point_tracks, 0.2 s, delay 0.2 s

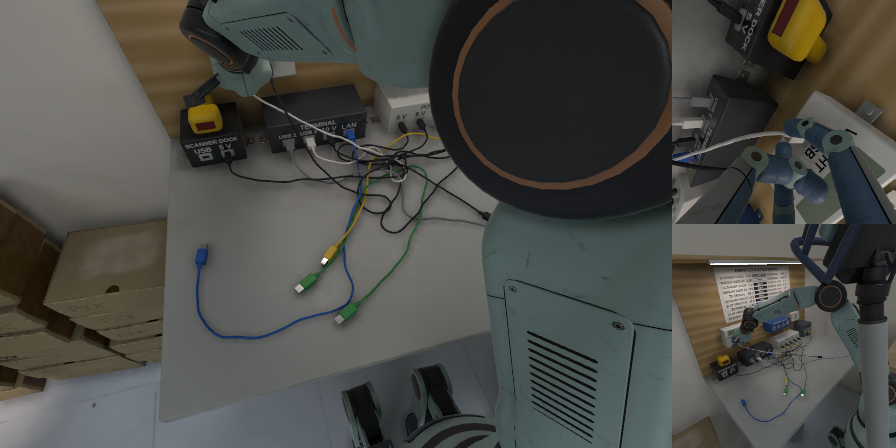R -162 -260 591, -17 -16 97, -18 -96 -19, 21, tips 0 28 101, 14 0 147, -11 6 146. Base. Head -15 56. Camera 1371, 0 -56 -83
0: (238.5, 58.0, 0.474)
1: (248.6, 91.8, 0.595)
2: (243.4, 68.1, 0.587)
3: (0.000, 0.028, 0.101)
4: (0.014, 0.000, 0.147)
5: (-0.011, 0.006, 0.146)
base: (0.000, 0.000, 0.000)
head: (-0.259, 0.976)

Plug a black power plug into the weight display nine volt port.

0: (237.3, 54.0, 0.480)
1: (248.1, 90.6, 0.602)
2: (241.7, 61.5, 0.592)
3: (0.000, 0.028, 0.102)
4: (0.017, 0.023, 0.147)
5: (-0.012, 0.007, 0.147)
